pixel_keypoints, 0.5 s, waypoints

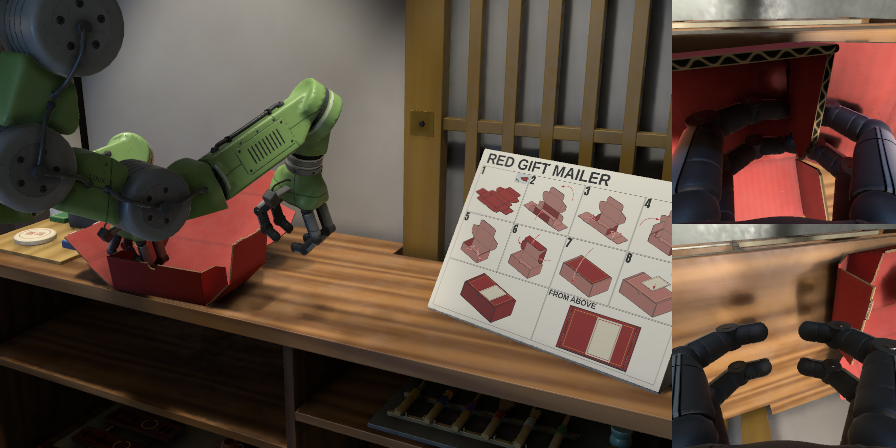R -77 31 1338, -16 82 55, -83 -41 38, 24, tips 18 -20 131, 18 20 131, -18 19 131, -18 -20 131. L -387 99 1548, -4 89 46, -85 -27 44, 0, tips 18 11 132, 18 -3 128, -18 -3 128, -18 7 129. Base. Camera 572, -2 -95 -31

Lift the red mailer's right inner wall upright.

R463437499466535498442516499t500500500i500501500m500501500r500499500 L297496494298574495305578495t500488494i499520483m500516488r500480485 B509500500
